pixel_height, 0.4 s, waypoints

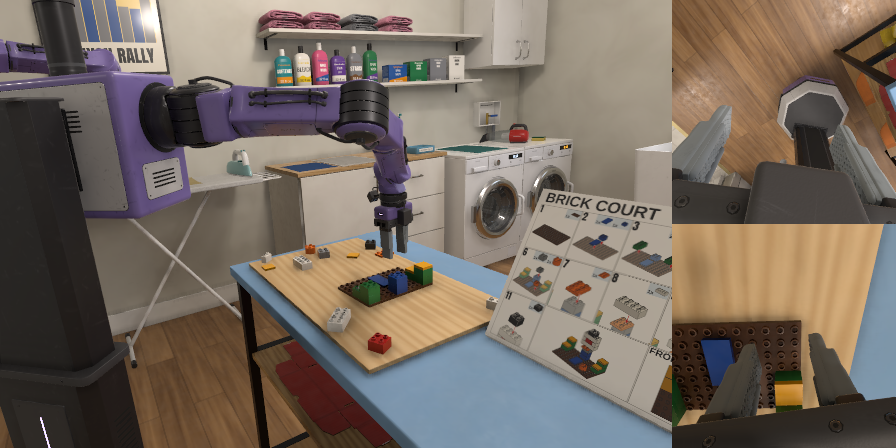R 128 370 1043, 0 100 0, 75 0 66, 45. L -668 56 1322, 0 100 0, 97 0 -24, 94. Camera 444, -2 27 96, 100 6 0

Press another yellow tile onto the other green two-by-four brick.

R351240060500439500500 L117138387500500500500
